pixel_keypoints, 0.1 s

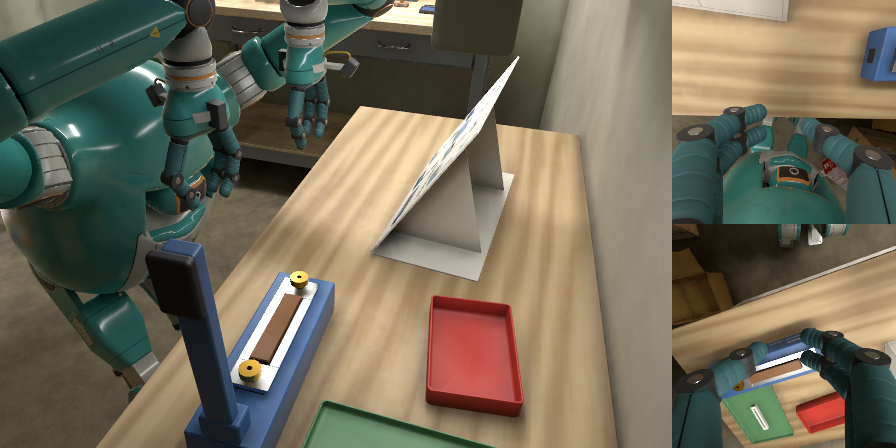R -173 -44 736, -2 83 55, 55 -45 70, 30, tips 0 -24 145, 12 23 147, -12 23 147. L -48 -148 909, -1 84 55, -33 51 -79, 31, tips 0 24 145, 12 -24 147, -12 -24 147. Base. Camera 588, 2 -84 -55

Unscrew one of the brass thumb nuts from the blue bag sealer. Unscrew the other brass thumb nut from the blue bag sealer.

R367362467362504467392477472t500500500i500500500m500500500 L467286465467406468470387467t500500500i500500499m500500499 B500500500
